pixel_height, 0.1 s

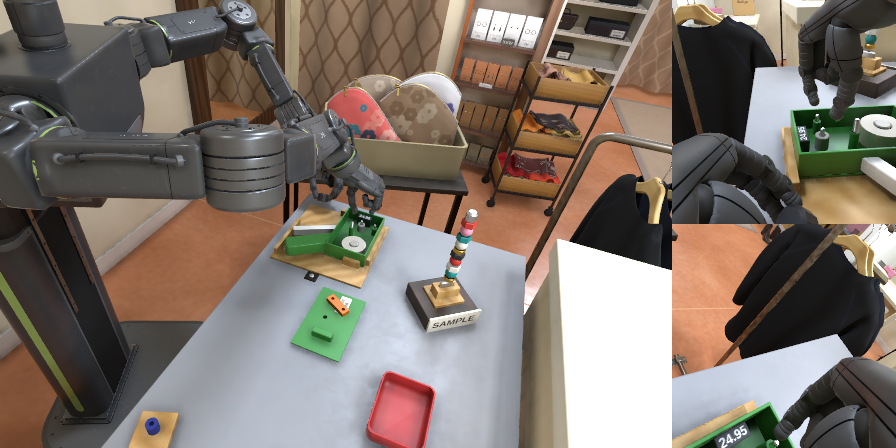R 100 516 697, 0 100 -1, 100 1 6, 13, tips 12 22 104, 13 57 105, 5 37 62, -8 34 55, -18 33 50. L 13 546 782, -8 78 -62, -99 -1 12, 18, tips 13 -24 104, 20 -56 105, 6 -54 105, -8 -36 47, -18 -35 43. Base. Camera 585, 5 63 78, 100 -8 0

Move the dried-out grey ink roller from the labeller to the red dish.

R362211062501500500499t500500500i500500500m500500500r500500499l500500499 L322194039500500500485t502489497i499508498m500504499r500500500l501501501
